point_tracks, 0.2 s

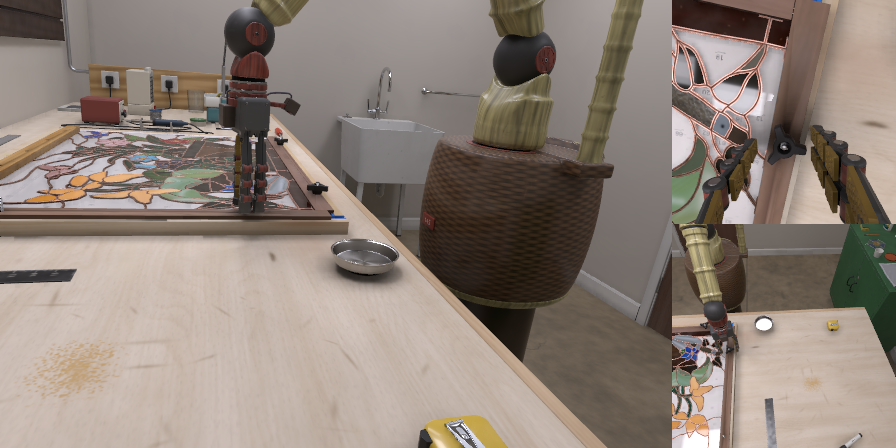R -166 -51 867, -9 94 32, 47 32 -82, 63. Camera 1209, 9 -94 -32
0: (246.2, 129.4, 0.829)
1: (237.7, 189.4, 0.901)
2: (251.6, 201.8, 0.833)

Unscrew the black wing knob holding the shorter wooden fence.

0: (246.2, 129.3, 0.828)
1: (248.6, 189.5, 0.906)
2: (239.9, 201.5, 0.828)
